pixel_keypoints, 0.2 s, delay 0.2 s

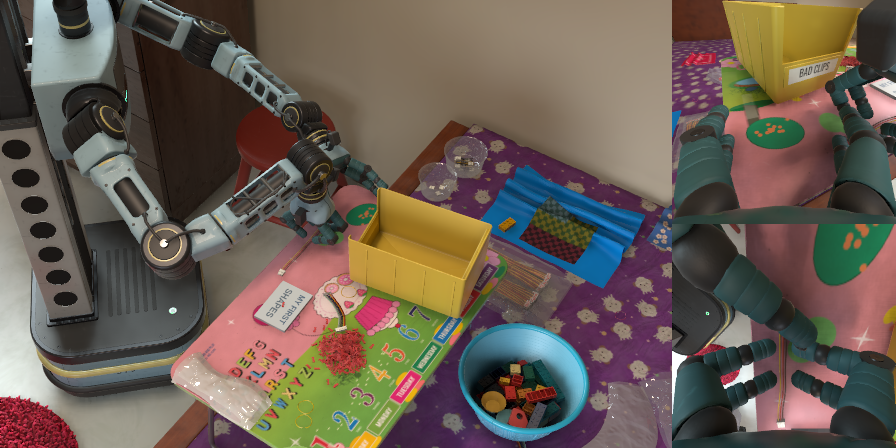R -43 24 2024, 3 63 78, 85 39 -34, 13, tips 19 -14 109, 19 15 109, -19 15 109, -19 -15 109. L 37 -49 2054, 50 82 -28, -84 38 -38, 112, tips 19 66 131, 19 -66 131, -19 -66 131, -19 65 132. Camera 2259, 0 -67 -75

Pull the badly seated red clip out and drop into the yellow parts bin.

R480455508475511505487519506i500500500m500500500r500500500 L488398501491486502543449501i500500500m500500500r500502500
